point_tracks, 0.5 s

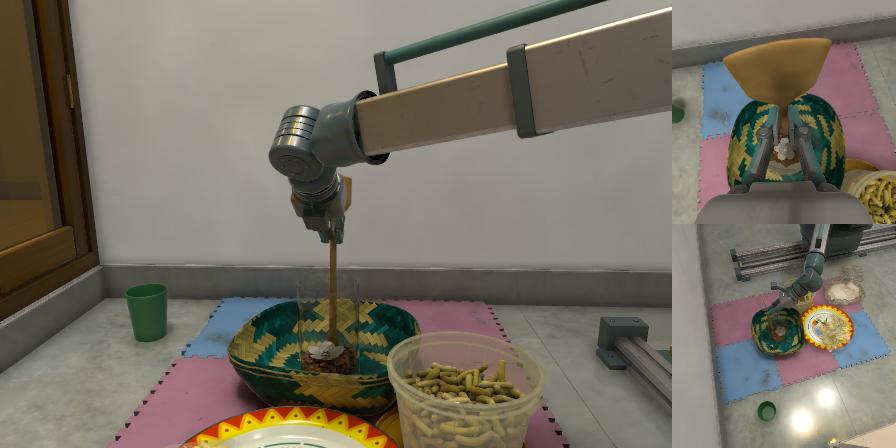R -7 14 829, 15 50 85, 98 3 -20, 10. Camera 450, -1 -97 -23
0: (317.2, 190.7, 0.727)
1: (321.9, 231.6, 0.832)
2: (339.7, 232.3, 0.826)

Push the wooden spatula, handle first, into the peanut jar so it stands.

0: (317.0, 209.7, 0.731)
1: (324.5, 248.2, 0.835)
2: (336.5, 248.7, 0.831)
